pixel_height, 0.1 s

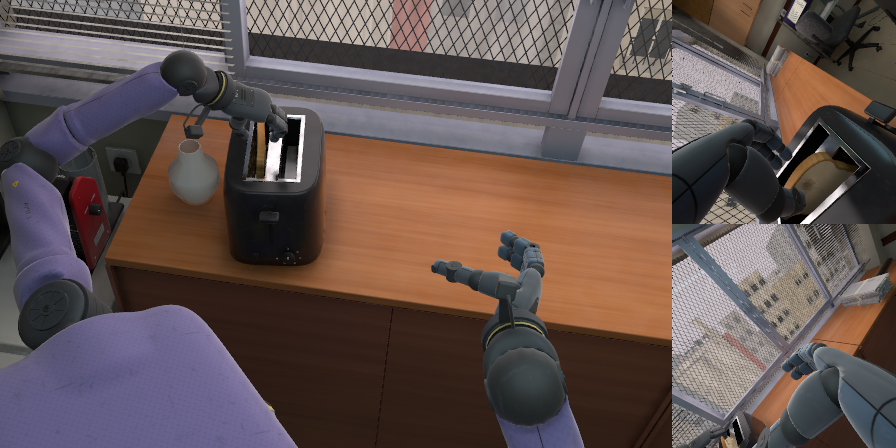R 174 688 572, -55 25 80, 84 21 51, 83, tips 17 -11 104, 26 92 107, 7 92 107. L -118 926 1051, 4 94 35, -100 6 -4, 35, tips 17 -15 106, 26 -66 107, 7 -66 107. Camera 1176, 1 74 67, 100 -2 0

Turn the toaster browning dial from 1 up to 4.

R476257488 L263131267503493490501t500500500i500500500m500500500
